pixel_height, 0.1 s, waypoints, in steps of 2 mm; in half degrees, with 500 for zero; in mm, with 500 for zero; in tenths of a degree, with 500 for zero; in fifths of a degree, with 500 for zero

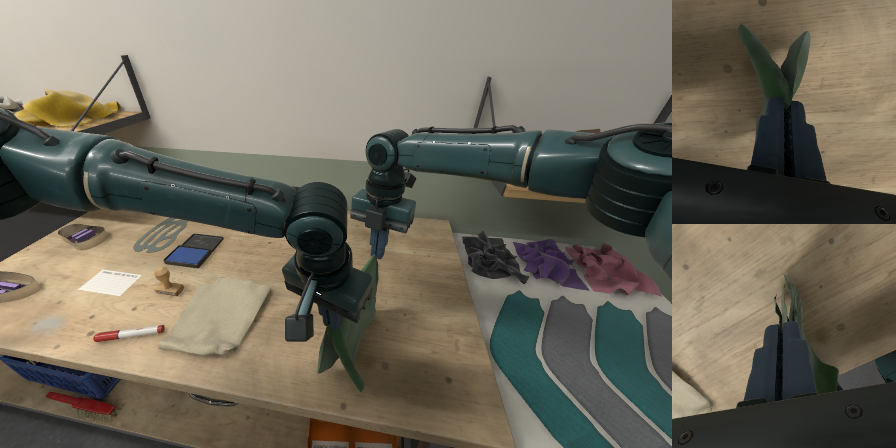R 86 364 433, -1 100 -6, 88 -2 -48, 2. L -5 364 269, 7 99 14, -87 -1 50, 3. Base. Head 0 34. Camera 1201, 0 56 83, 100 0 0

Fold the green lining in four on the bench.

R377251419502507501498 L325315419501506501502 B500500500
